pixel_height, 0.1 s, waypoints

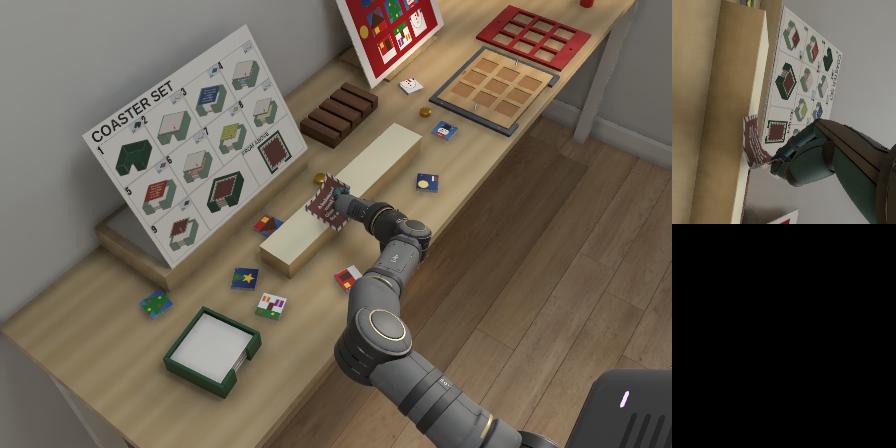R 20 998 923, -5 50 86, -93 -35 15, 0, tips 12 35 104, 18 41 105, 4 42 106. Base. Camera 1094, 0 76 65, 100 0 0

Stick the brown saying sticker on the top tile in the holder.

R344181139473502517500t505526486i498484491m500488493 B500500500
